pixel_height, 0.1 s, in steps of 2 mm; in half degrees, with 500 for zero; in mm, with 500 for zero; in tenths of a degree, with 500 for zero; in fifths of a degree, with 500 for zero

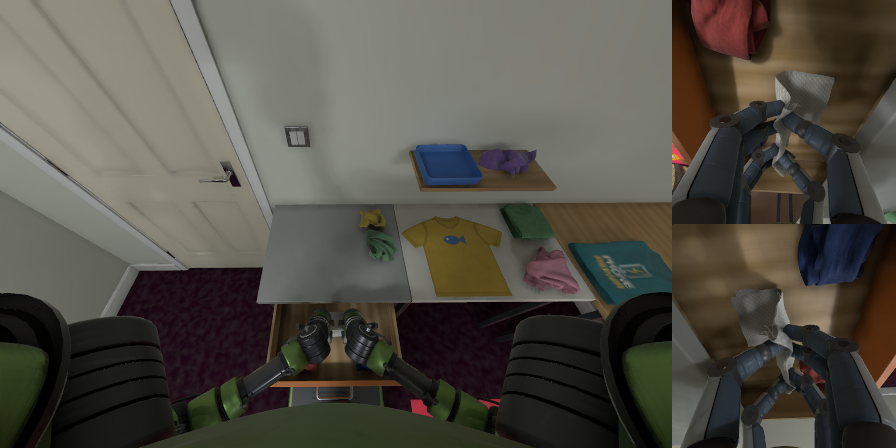R 38 901 154, -13 99 0, 2 0 -100, 0, tips 0 -7 140, 12 7 143, -12 8 144. L -32 901 153, 13 99 0, -1 0 100, 0, tips 0 6 140, 12 -7 144, -12 -6 144. Base. Head 0 55. Camera 1693, 0 82 57, 100 0 0

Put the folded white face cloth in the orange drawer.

R346328399500500500500t500518490i500485492m500483492 L326328399501500501500t500482490i500516492m500518491 B500500500
